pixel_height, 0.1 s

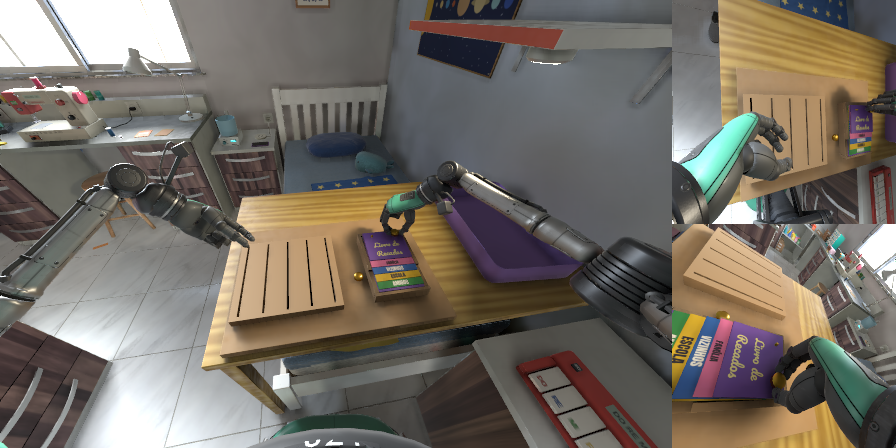R 174 472 474, 0 100 -1, -96 1 27, 18, tips 13 26 124, 24 61 125, 6 58 126, -10 40 66, -21 39 59. L -206 369 342, 82 45 -35, 11 -73 -67, 21, tips 11 -37 124, 21 -80 125, 4 -67 125, -10 -40 66, -22 -39 59. Base. Head -2 41. Camera 557, 0 69 73, 100 0 0

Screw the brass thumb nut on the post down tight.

R393230084500533500483t504521494i499492497m499490495r500500497l501500498 L243238188t500500500i499500500r500500500l500500501 B500500500
